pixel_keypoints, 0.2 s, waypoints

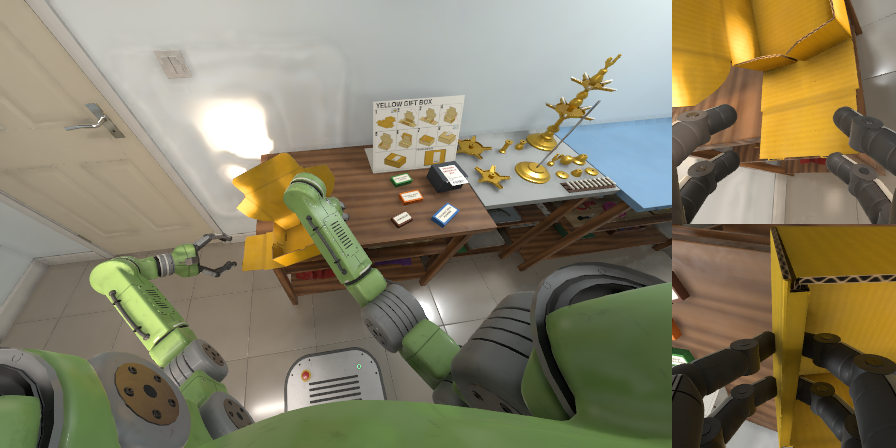R -3 -15 726, 25 19 95, -92 34 18, 3, tips 18 -10 145, 18 9 146, -18 8 146, -18 -11 146. L -347 89 716, 65 -12 75, 16 99 3, 65, tips 19 41 146, 18 -40 146, -18 -40 146, -18 40 147. Base. Head -8 55. Camera 1522, 0 -57 -82

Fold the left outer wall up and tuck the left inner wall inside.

R501486544507499542504500538t500519490i500469481m500465477r500530483 L350574484393569511390530467t499499500i500500500m500500500r500500500 B500500500
